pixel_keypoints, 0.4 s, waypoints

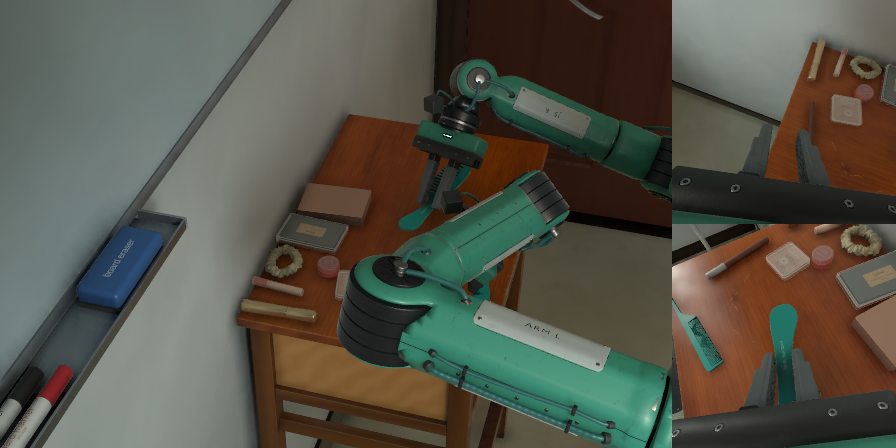R 156 -41 1857, -35 94 2, -84 -32 44, 18. L 124 88 1589, -66 54 51, 9 -62 78, 26. Camera 1191, -2 -78 -62

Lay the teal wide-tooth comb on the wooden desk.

R601310547565397559559390557 L647523500
